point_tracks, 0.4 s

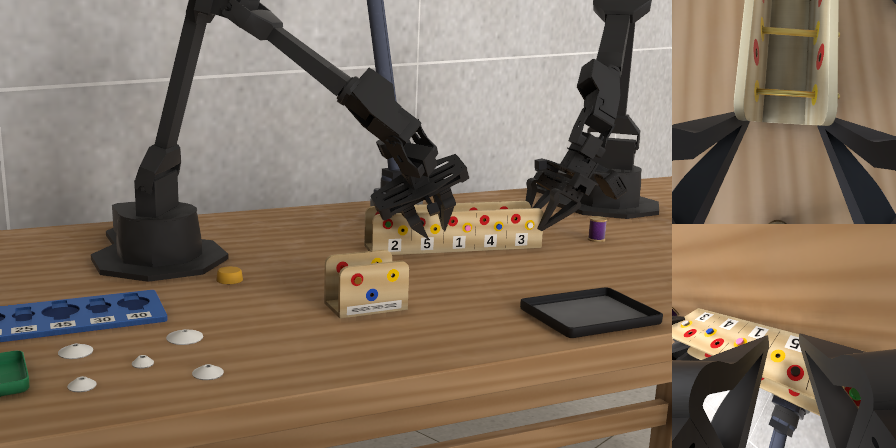R 157 6 1324, 29 68 67, -90 44 -5, 28. L 351 -6 1431, -49 87 12, -20 -25 95, 60. Camera 404, 1 -97 -26
0: (415.2, 173.0, 1.243)
1: (445.3, 220.0, 1.325)
2: (419.0, 233.0, 1.323)
10: (571.7, 159.6, 1.417)
11: (526.3, 214.2, 1.469)
12: (546.0, 225.2, 1.394)

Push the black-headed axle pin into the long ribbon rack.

0: (406.5, 169.1, 1.249)
1: (436.4, 216.5, 1.331)
2: (410.1, 229.4, 1.328)
10: (571.8, 159.6, 1.417)
11: (527.6, 214.9, 1.464)
12: (544.9, 224.6, 1.398)
